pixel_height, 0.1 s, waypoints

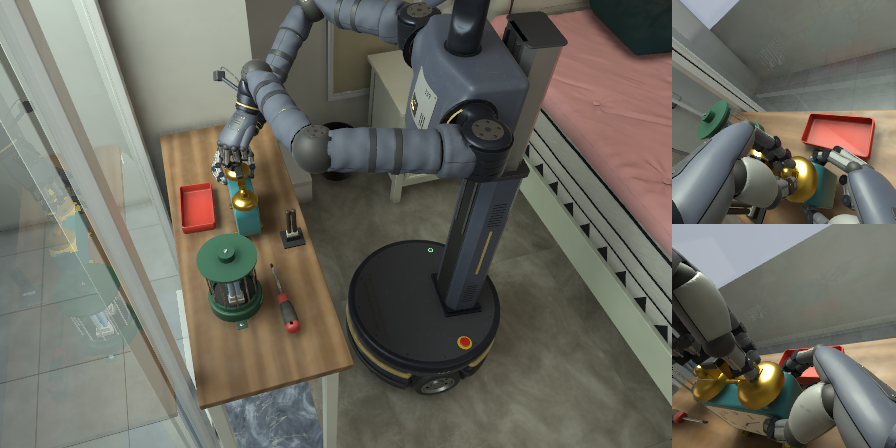R -243 1036 1031, 25 46 -85, -96 0 -29, 52, tips 16 13 124, 24 80 125, 7 80 125, -10 43 56, -22 42 51. L -240 971 1019, 0 100 0, 50 0 87, 8, tips 15 -34 124, 23 -57 125, 6 -59 125, -10 -40 63, -21 -39 57. Base. Camera 1124, 1 77 64, 100 -1 0

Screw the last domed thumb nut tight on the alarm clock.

R237175088500500499486t500530493i499487499m499484496r500500500l500500500 L234160154500505500492t503477491i499511496m500510495r500500499l500500498 B500500500
